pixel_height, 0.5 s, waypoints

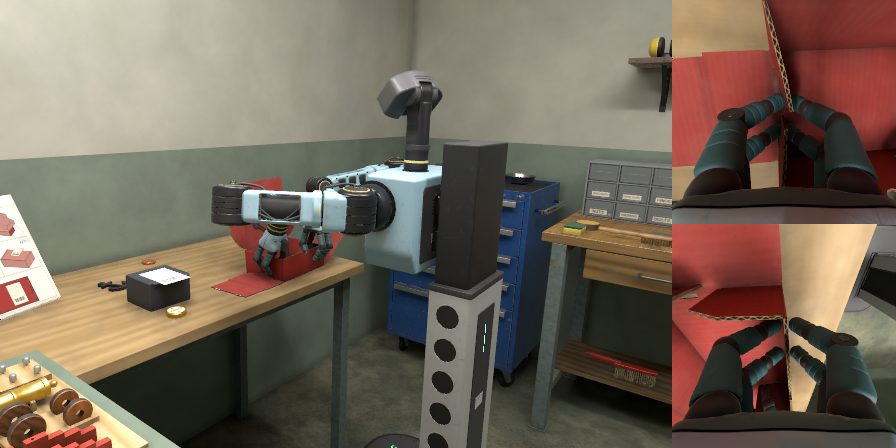R -57 465 1561, -4 99 -13, 80 -4 -59, 7, tips 18 -10 129, 19 13 131, -19 15 131, -19 -8 129. L -195 479 1469, -23 94 25, 60 -7 80, 0, tips 18 10 130, 19 -5 129, -19 -9 127, -19 5 128. Base. Camera 508, 1 22 97, 100 -2 0

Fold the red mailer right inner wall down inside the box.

R314239096499500501545t500477502i500522500m500519499r500475502 L266271020501496503500t500494498i500509496m500512494r500489494
